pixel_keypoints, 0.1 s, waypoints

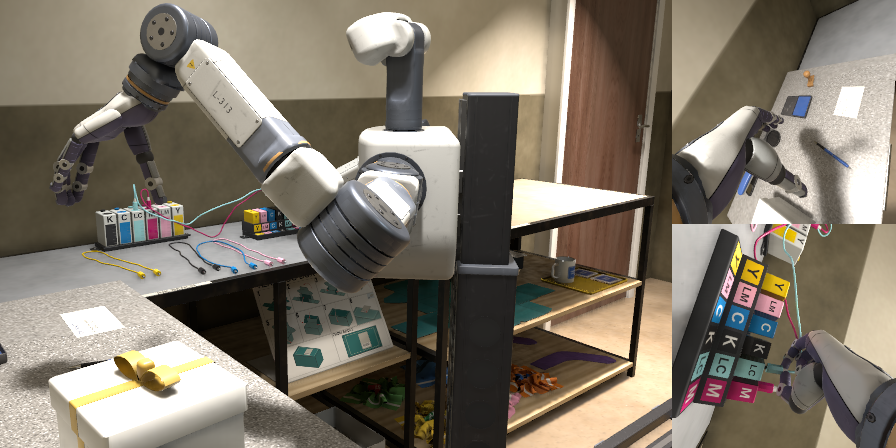R -173 -90 1969, -8 2 100, -98 -20 -8, 0, tips 15 38 105, 20 53 108, 7 45 62, -10 43 56, -22 41 51. L -290 -38 828, 0 98 22, 99 2 -11, 96, tips 15 12 123, 21 -106 124, 4 -106 125, -13 -107 122, -28 -104 102. Base. Camera 458, 0 -98 -22

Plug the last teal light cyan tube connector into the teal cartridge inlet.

R444455501447460501441458501t504515492i503484489m500500500r500500501l500500500 L273316502323456502239453502 B500500500
